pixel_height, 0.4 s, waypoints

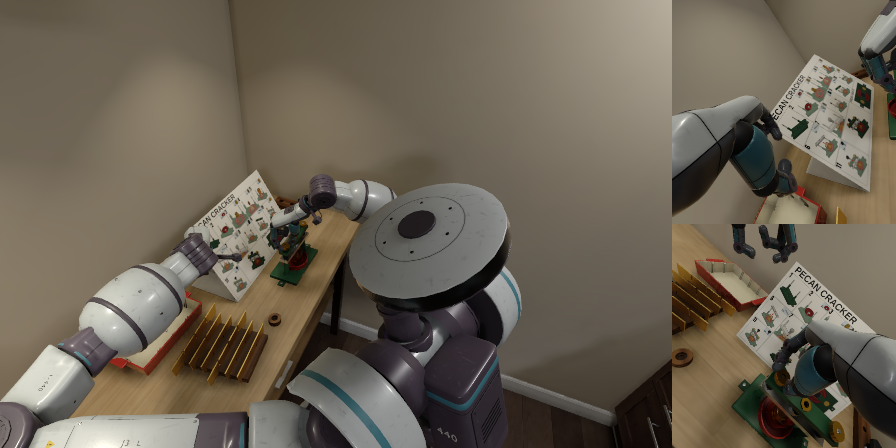R -127 848 931, -1 100 2, -99 -2 10, 0, tips 4 45 153, 40 71 154, 9 56 87. L -356 778 778, -20 94 27, 32 32 -89, 23, tips 24 -28 133, 25 -89 136, 9 -54 93. Base. Camera 1011, 4 63 78, 100 -6 0

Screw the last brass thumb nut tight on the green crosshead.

R284243163499500499501t515508498i492492496m500500499 L201257233500499500499t500500500i500499500m500500499 B500500500
